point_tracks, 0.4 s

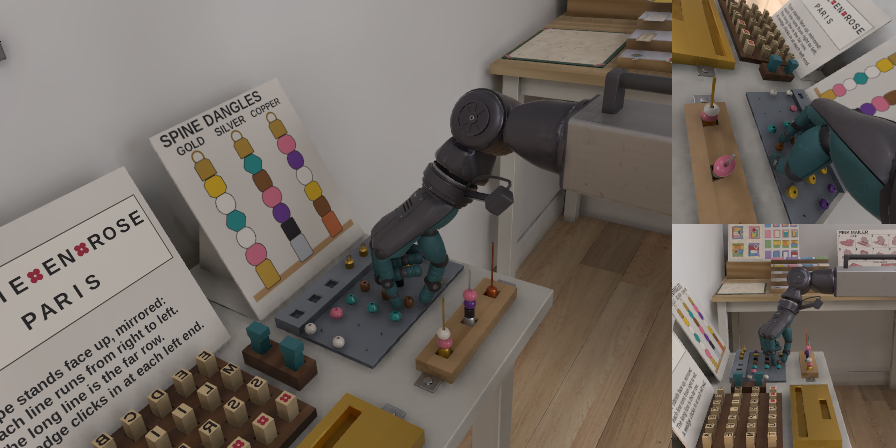R 91 89 769, 15 87 46, -99 16 3, 6, tips 14 30 122, 15 66 123, 6 36 87, -8 31 78, -18 32 70. Base. Camera 1300, -11 -85 -51
0: (398.5, 208.9, 0.714)
1: (419.5, 293.5, 0.768)
2: (398.6, 296.8, 0.769)
3: (0.014, 0.030, 0.122)
4: (0.015, 0.066, 0.123)
5: (0.006, 0.036, 0.087)
6: (-0.008, 0.031, 0.078)
7: (-0.018, 0.032, 0.070)
base: (0.000, 0.000, 0.000)

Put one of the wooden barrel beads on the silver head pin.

0: (398.6, 209.3, 0.714)
1: (417.1, 294.2, 0.769)
2: (401.0, 296.7, 0.769)
3: (0.014, 0.035, 0.122)
4: (0.015, 0.065, 0.123)
6: (-0.009, 0.031, 0.079)
7: (-0.018, 0.033, 0.071)
